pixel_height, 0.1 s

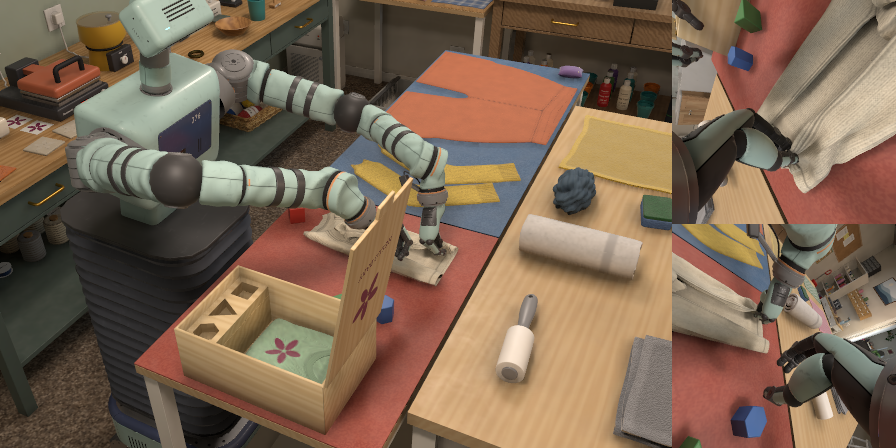R 80 891 1132, 8 99 -12, 94 -4 35, 32, tips 13 17 105, 18 62 105, 3 62 105. L 201 980 1264, 40 90 18, 33 -32 89, 0, tips 12 -32 105, 18 -42 105, 3 -39 106. Base. Camera 1004, -2 58 81, 100 3 0

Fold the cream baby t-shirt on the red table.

R387255113500500500499t500500500i500500500m500501500 L438250023501499500501t501488496i500509497m501504498 B500500500
